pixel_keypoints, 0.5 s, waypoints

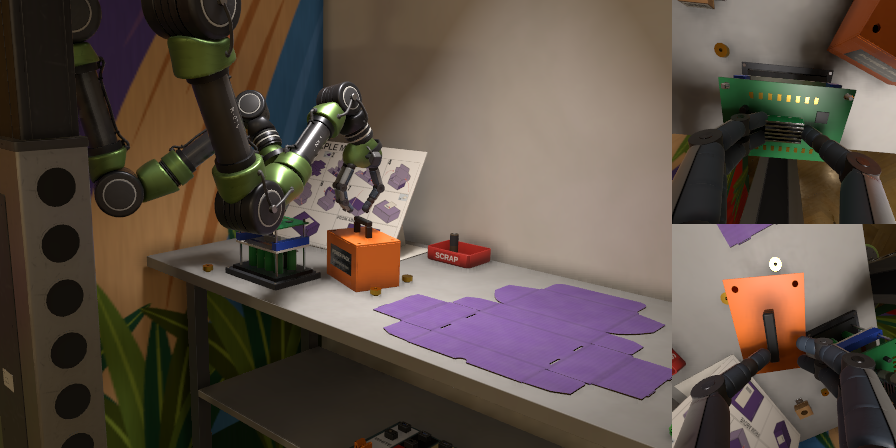R 47 -42 1595, -11 98 18, -90 -2 -43, 28, tips 0 -23 145, 12 22 147, -12 22 147. L -145 -26 1621, -2 97 24, 70 19 -69, 35, tips 0 26 145, 12 -26 147, -12 -26 146. Base. Camera 1285, 1 -98 -22

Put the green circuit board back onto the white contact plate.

R532388497534468496517467498t500500500i500501500m500500500 L435423504441503507430498501t500499500i500501500m500501500
